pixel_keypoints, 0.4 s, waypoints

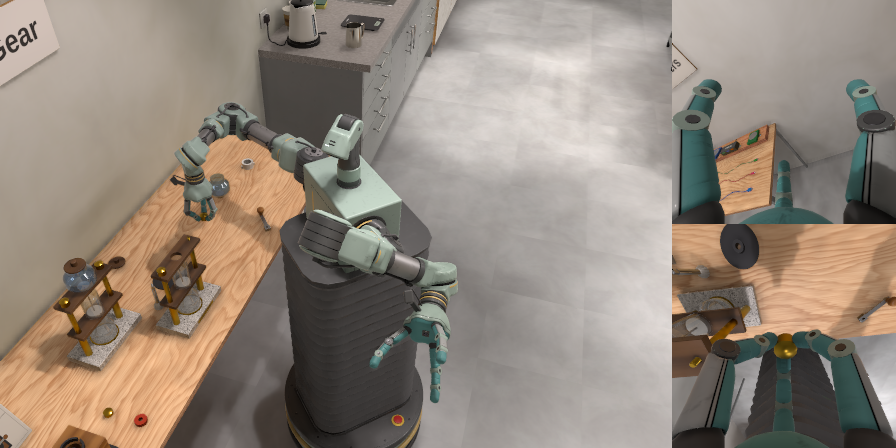R -435 -28 1917, 1 74 67, 82 -39 42, 20, tips 0 -17 146, 16 10 146, -16 9 146. L 154 284 1120, -29 69 -66, -95 -18 23, 142, tips 0 82 147, 71 -41 147, -71 -41 147. Base. Camera 1500, -1 -75 -66

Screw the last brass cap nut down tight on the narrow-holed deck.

R347451452351498455357492454t500509496i487493493m514495493 L591645500538704500621735500 B500500500
